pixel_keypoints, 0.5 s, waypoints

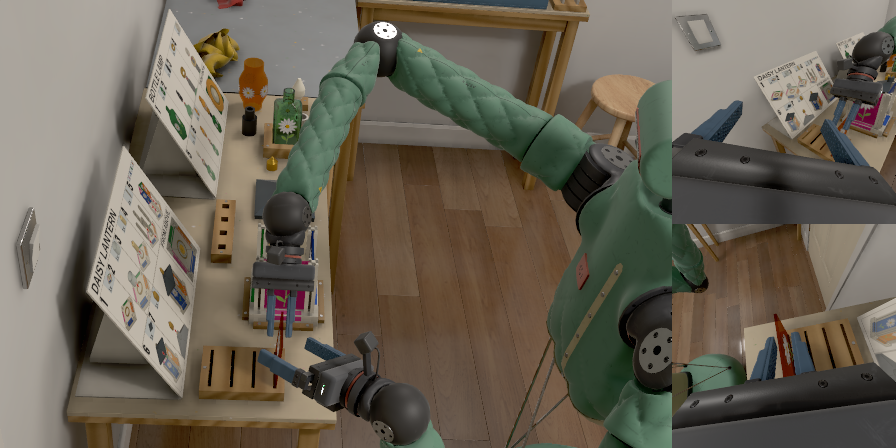R -102 192 1700, -6 100 -7, -99 -7 -10, 22. L -71 199 1461, -78 -36 51, 56 -5 83, 110. Camera 2115, 9 -77 -63

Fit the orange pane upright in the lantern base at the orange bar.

R447562501448661500438660501 L514740500478679500428698500
